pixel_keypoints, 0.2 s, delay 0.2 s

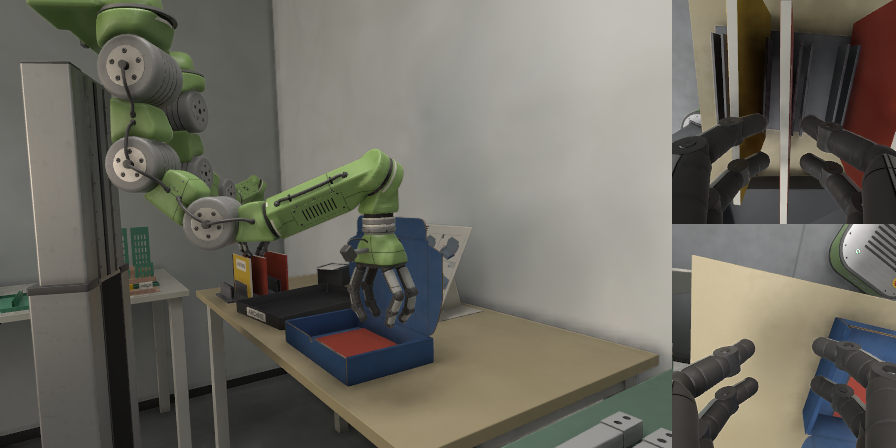R 85 164 810, 5 100 7, -68 -2 73, 46, tips 18 -31 147, 18 31 147, -18 31 147, -18 -31 147. L -316 111 1710, -1 100 4, 84 -1 54, 28, tips 18 21 146, 18 -23 147, -18 -20 147, -18 22 146. Base. Camera 388, -4 -100 -7

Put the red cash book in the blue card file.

R543536500560638497531629502t500500500i500500500m500500500r500500500 L420502503422548499414548503t500492500i500508500m500509500r500492500 B500500500
